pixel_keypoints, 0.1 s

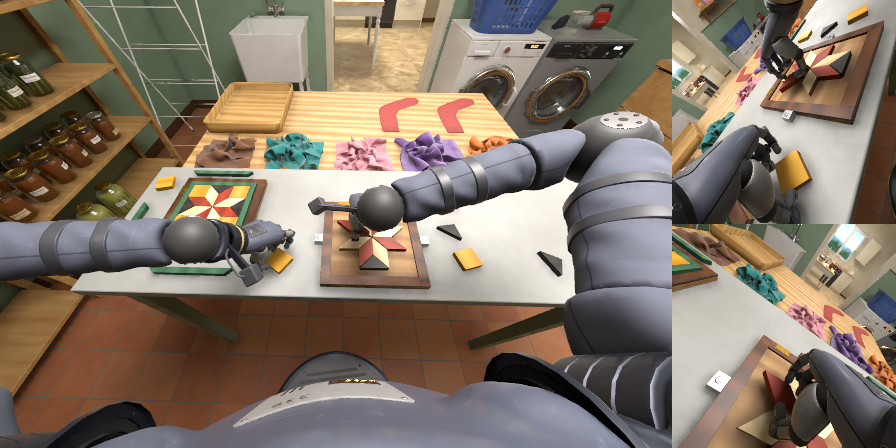R 44 7 573, -7 60 80, 3 -80 60, 18, tips 17 24 107, 17 68 108, 6 45 63, -10 43 56, -22 42 51. L -141 80 539, 1 60 80, -60 65 -48, 35, tips 15 -12 111, 15 -81 112, 6 -43 74, -10 -41 66, -22 -39 59. Camera 502, 0 -60 -80

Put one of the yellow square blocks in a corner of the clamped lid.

R524456506516510514516499498t500507498i501493497m500500500r500499500l501499500 L430508511432564506451536512t500500500i500500500m500500499r500500500l500500500
